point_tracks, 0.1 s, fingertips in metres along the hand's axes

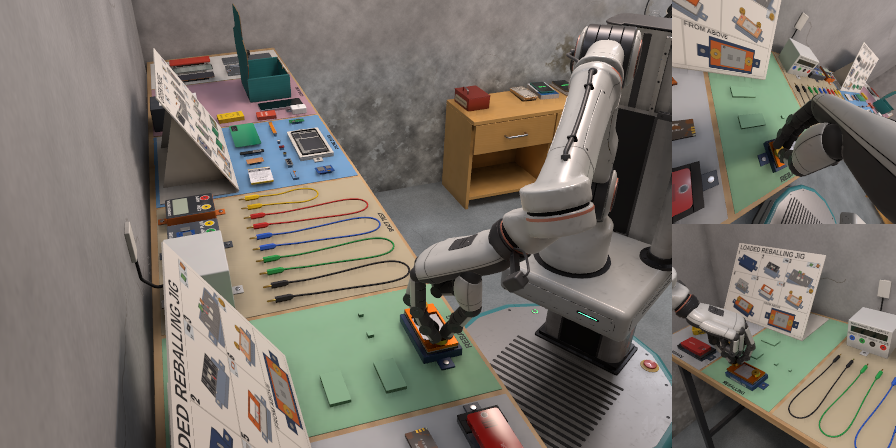R 169 172 975, 2 85 53, -86 -25 44, 0, tips 14 61 173, 33 73 175, 10 85 178, -14 61 79, -31 60 72. Base. Camera 721, -4 -85 -53
0: (446.3, 269.6, 0.911)
1: (446.5, 332.4, 0.970)
2: (434.7, 328.3, 0.979)
3 thumb: (0.014, 0.061, 0.173)
4 index: (0.033, 0.073, 0.175)
5 middle: (0.010, 0.085, 0.178)
6 ring: (-0.014, 0.061, 0.079)
7 little: (-0.031, 0.060, 0.072)
base: (0.000, 0.000, 0.000)

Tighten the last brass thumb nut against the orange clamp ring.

0: (446.6, 272.4, 0.916)
1: (446.8, 335.0, 0.974)
2: (436.1, 329.7, 0.985)
3 thumb: (0.024, 0.079, 0.165)
4 index: (0.031, 0.070, 0.173)
5 middle: (0.008, 0.071, 0.172)
